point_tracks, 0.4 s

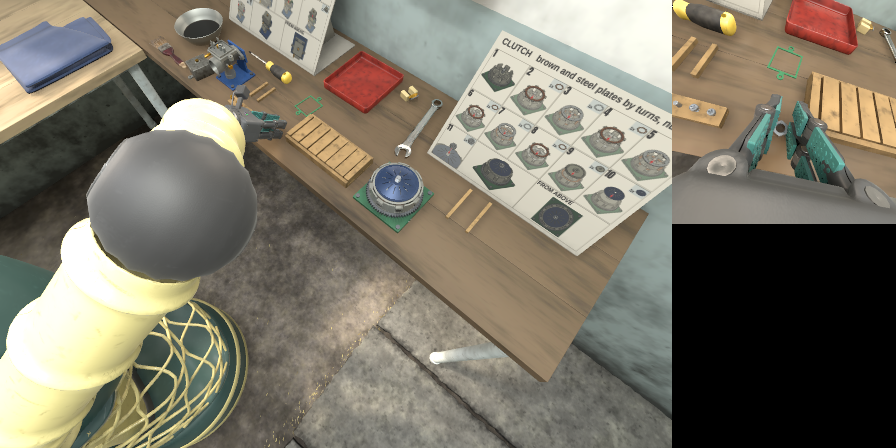R -164 -262 846, 52 -21 83, 73 62 -30, 18. Base. Camera 691, -2 -42 -91
0: (239.4, 123.0, 0.746)
1: (269.2, 121.8, 0.851)
2: (278.7, 129.1, 0.840)
base: (0.000, 0.000, 0.000)

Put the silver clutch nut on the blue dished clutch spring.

0: (242.1, 109.4, 0.686)
1: (277.1, 112.3, 0.787)
2: (282.4, 116.6, 0.781)
